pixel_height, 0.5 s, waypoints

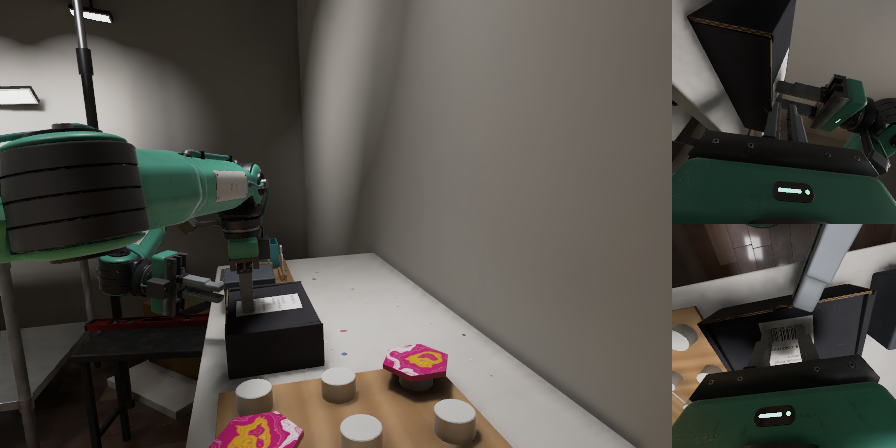R -166 262 728, 1 100 1, -22 -1 97, 36. L -227 249 747, 96 14 -26, 13 -99 -3, 10. Base. Camera 345, -1 17 99, 100 3 0

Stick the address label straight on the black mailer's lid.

R246294094500500500500 L215291095 B500500500
